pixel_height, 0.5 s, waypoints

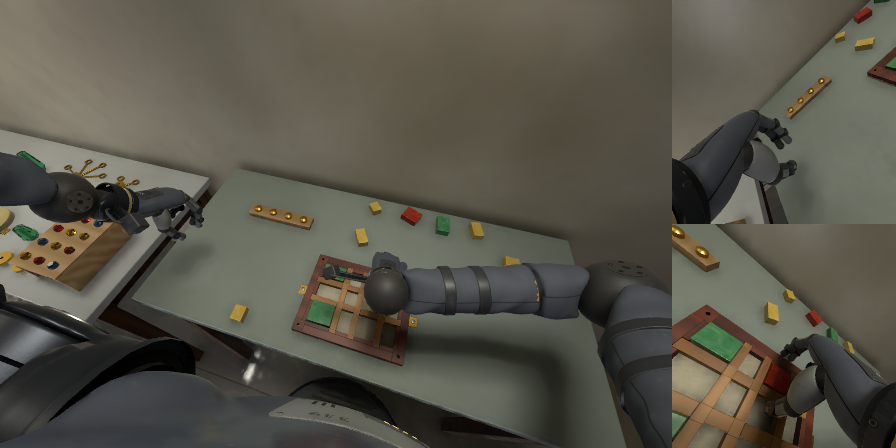R 100 599 274, 1 100 1, 30 -1 96, 75, tips 15 1 125, 24 92 126, 6 92 126, -10 41 62, -22 40 57. L -333 471 344, 0 100 0, -44 0 -90, 25, tips 15 -27 125, 24 -67 125, 6 -67 125, -10 -40 66, -21 -39 60. Base. Camera 634, 0 80 60, 100 0 0

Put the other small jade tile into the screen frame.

R376279046500500501501t500500500i500501500m500501500r500499503l501500503 L187227164t500500500i500499500m500500500r500500500l500500500 B500500500
